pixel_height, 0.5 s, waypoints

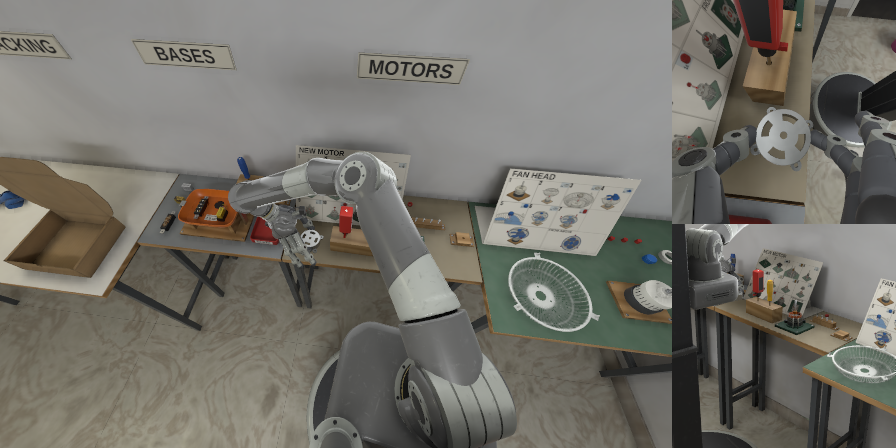R -99 818 484, 58 81 -3, -6 1 -100, 66, tips 0 -47 174, 30 100 174, 0 43 174, -30 97 175. Base. Camera 908, 0 83 56, 100 0 0

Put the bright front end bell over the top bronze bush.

R320248155499490500485t500510498i500496502m500487498r500498501
